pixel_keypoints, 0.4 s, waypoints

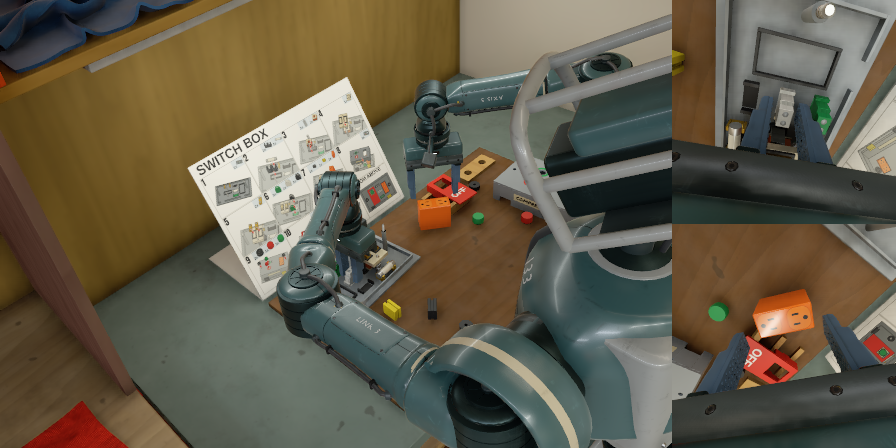R 201 -72 1368, 12 76 64, -99 13 3, 76. L 30 95 1306, 12 76 64, -74 -36 56, 24. Base. Camera 957, -12 -76 -64

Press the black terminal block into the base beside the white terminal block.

R595375500619443500573451500 L506484481505549482522562481 B500500500
